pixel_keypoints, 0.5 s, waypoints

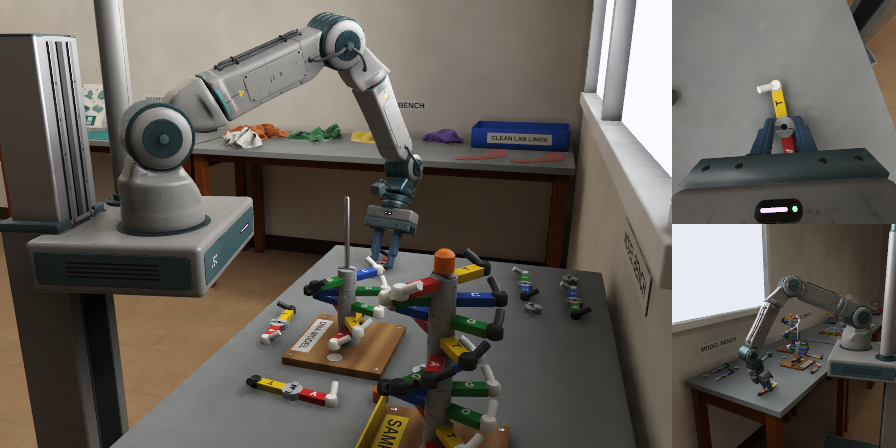R 103 84 1344, -23 96 -14, -86 -13 49, 29. Base. Camera 1253, -1 -96 -28

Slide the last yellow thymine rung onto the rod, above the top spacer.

R559454477548532483540529475 B500500499
